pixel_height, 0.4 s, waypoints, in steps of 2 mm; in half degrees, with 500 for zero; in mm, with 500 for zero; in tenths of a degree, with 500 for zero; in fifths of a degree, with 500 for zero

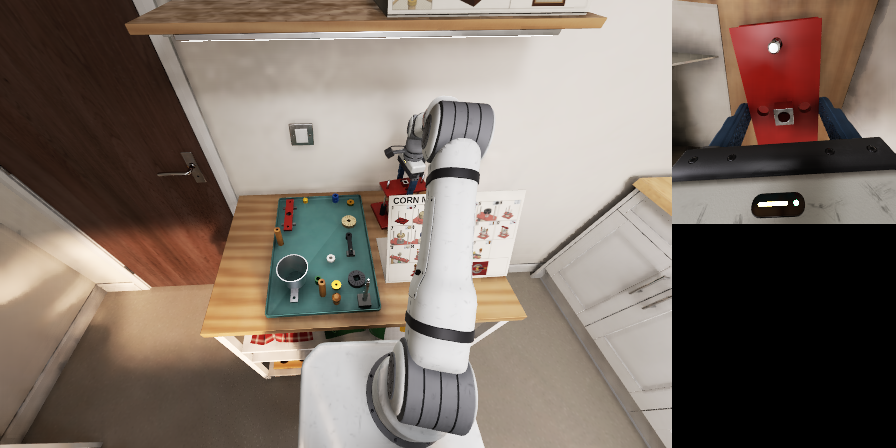R 256 614 714, 0 100 0, -23 0 97, 80. Base. Head -2 50. Camera 1637, 0 76 65, 100 0 0

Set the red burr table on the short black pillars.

R401193486500500500490 B500500500
